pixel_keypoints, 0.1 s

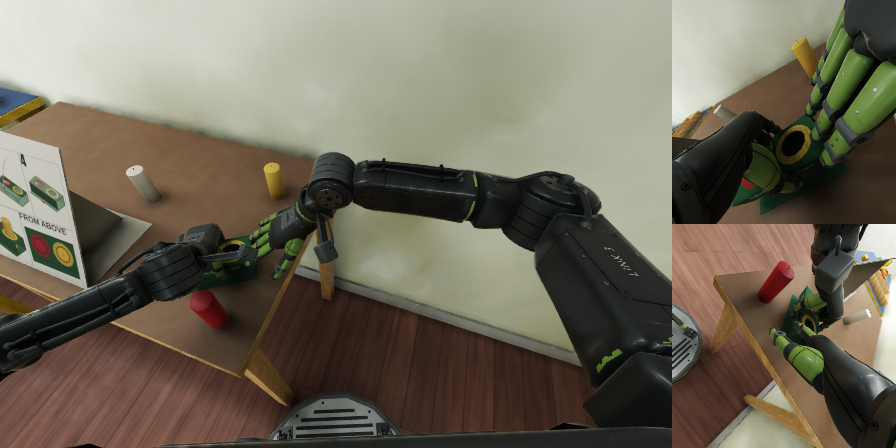R -72 63 588, 18 51 84, -98 13 13, 48, tips 69 88 87, 35 146 93, 5 154 101, -23 148 94, -49 123 83. L -248 72 623, -4 49 87, 24 85 -47, 49, tips 17 -7 125, 14 -96 126, 6 -45 63, -10 -43 56, -22 -42 51. Base. Camera 573, 0 -62 -79

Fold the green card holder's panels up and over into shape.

R439504498473545499445550498t500500500i500499500m500502496r500501500l499501498 L366509505386566510385532499t500493500i500505501m500500500r500500500l500500500 B500500500
